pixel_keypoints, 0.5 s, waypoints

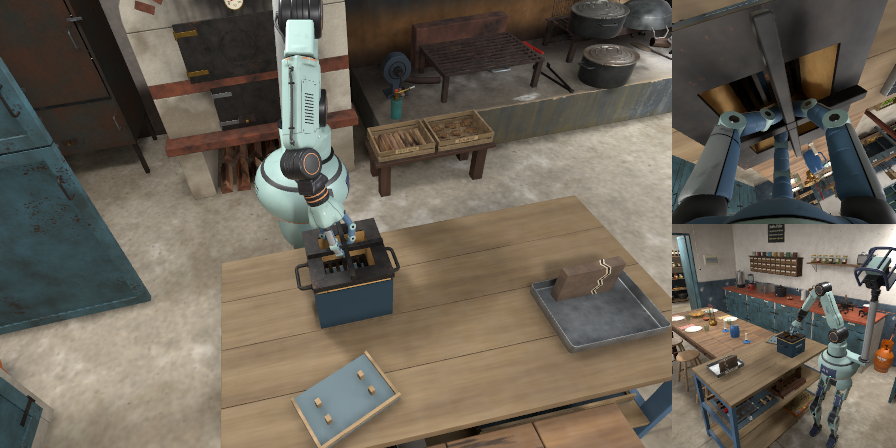R 17 59 1113, 39 79 48, 75 3 -67, 13, tips 0 -10 144, 16 6 147, -17 5 147. Base. Camera 1006, -8 -72 -69

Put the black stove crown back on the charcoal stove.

R487477500497532508515533492t500481502i510508499m490509500 B500500500
